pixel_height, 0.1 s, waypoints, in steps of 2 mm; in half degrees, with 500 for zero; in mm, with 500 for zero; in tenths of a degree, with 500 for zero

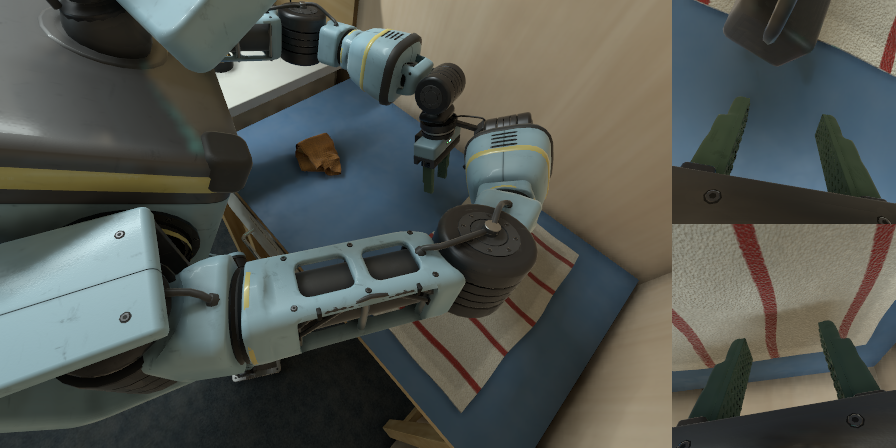R 401 521 327, 40 84 -37, 66 1 75, 52. L 260 523 451, 25 94 -23, -65 -1 -76, 51. Base. Camera 1426, 5 85 53, 100 -6 0

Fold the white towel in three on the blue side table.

R512227452500500500500 L434179452501500500500 B511495473
